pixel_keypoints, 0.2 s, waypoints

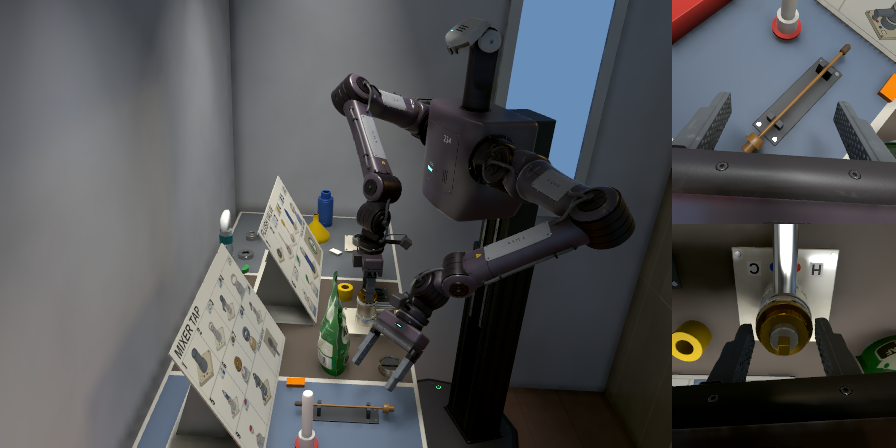R 83 174 1467, -4 91 42, 8 42 -90, 53. L 78 305 1163, -59 80 -12, -62 -35 71, 90. Base. Camera 860, 4 -91 -41

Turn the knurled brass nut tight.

R534537500529589495533607505 L570647500 B500500500
